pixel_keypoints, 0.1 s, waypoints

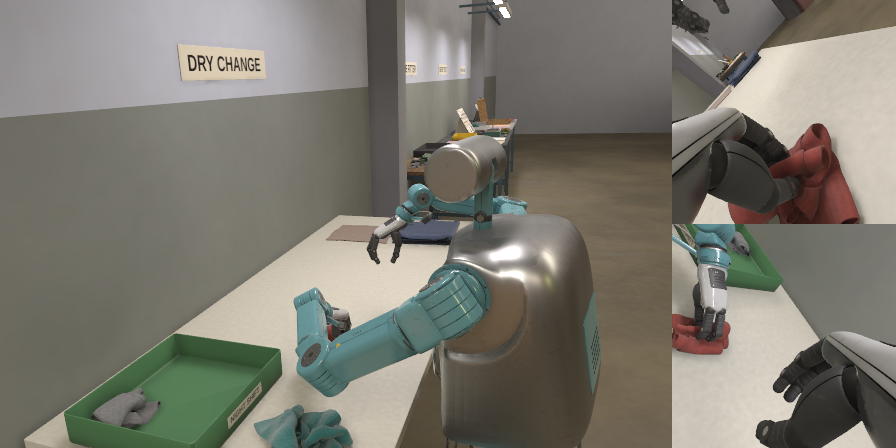R 152 109 1613, 0 97 26, -100 2 -8, 32, tips 16 23 124, 21 70 125, 4 71 126. L 16 335 1493, 12 90 43, -42 44 -80, 8, tips 15 -44 122, 21 -67 125, 4 -68 123. Base. Camera 1539, -5 -96 -26

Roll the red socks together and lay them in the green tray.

R549495501557551501538551500t500500500i500501500m500500500 L499620501502676501505670497t504479489i499516495m500507499 B500500500
